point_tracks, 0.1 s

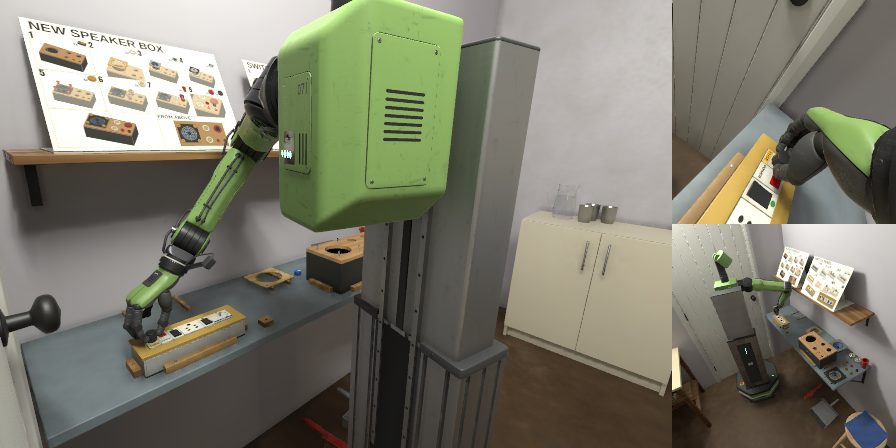R -408 241 763, -7 97 22, -63 13 -77, 16, tips 15 32 124, 24 64 125, 6 62 125, -10 40 66. Base. Camera 1271, 3 -97 -25
0: (148.0, 281.0, 0.736)
1: (159.1, 328.8, 0.776)
2: (142.4, 334.8, 0.749)
3: (0.015, 0.032, 0.124)
4: (0.024, 0.064, 0.125)
5: (0.006, 0.062, 0.125)
6: (-0.010, 0.040, 0.066)
base: (0.000, 0.000, 0.000)

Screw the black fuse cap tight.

0: (148.1, 281.0, 0.736)
1: (155.6, 330.1, 0.770)
2: (146.2, 333.4, 0.755)
3: (0.017, 0.049, 0.119)
4: (0.023, 0.056, 0.123)
5: (0.006, 0.054, 0.122)
6: (-0.010, 0.040, 0.063)
